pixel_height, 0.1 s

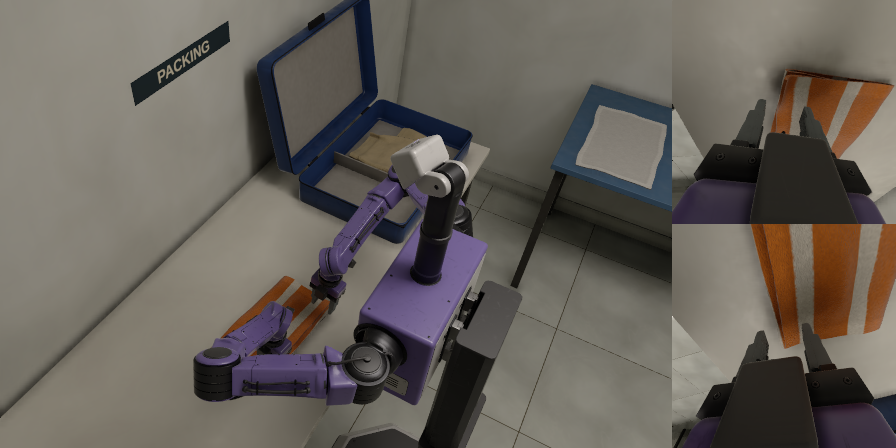R 40 1472 1142, -9 99 6, -83 -11 55, 50. L -104 1473 938, -7 100 5, -80 -9 59, 50. Base. Camera 1535, 4 70 71, 100 -5 0

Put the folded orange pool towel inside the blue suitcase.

R322303061499500497500 L270360060500500500500 B500500500
